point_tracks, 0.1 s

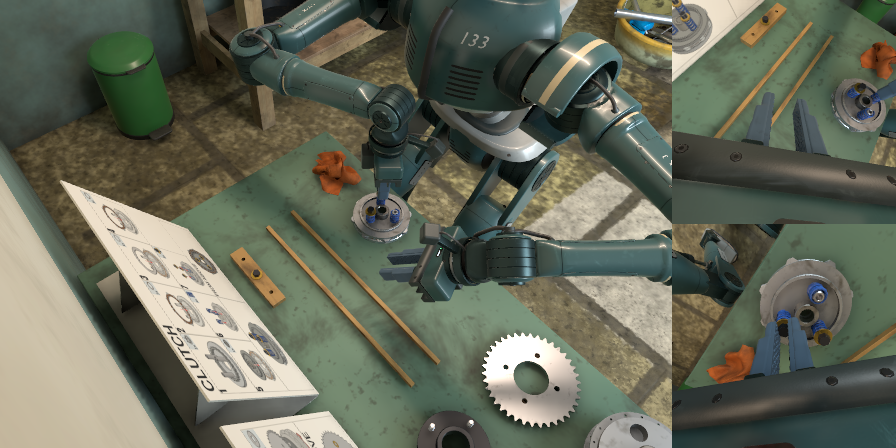R 90 -67 1063, 0 58 81, 2 81 -58, 11. L 91 68 888, -69 10 72, 44 -72 53, 22. Base. Camera 889, 0 -58 -81
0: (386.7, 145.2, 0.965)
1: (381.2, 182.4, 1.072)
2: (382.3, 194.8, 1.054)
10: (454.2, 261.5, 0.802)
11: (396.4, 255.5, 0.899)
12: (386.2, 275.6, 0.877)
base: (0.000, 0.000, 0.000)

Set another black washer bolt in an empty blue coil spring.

0: (386.6, 145.6, 0.966)
1: (384.0, 185.3, 1.069)
2: (379.3, 192.3, 1.059)
10: (454.2, 261.5, 0.802)
11: (396.4, 255.5, 0.899)
12: (386.2, 275.5, 0.877)
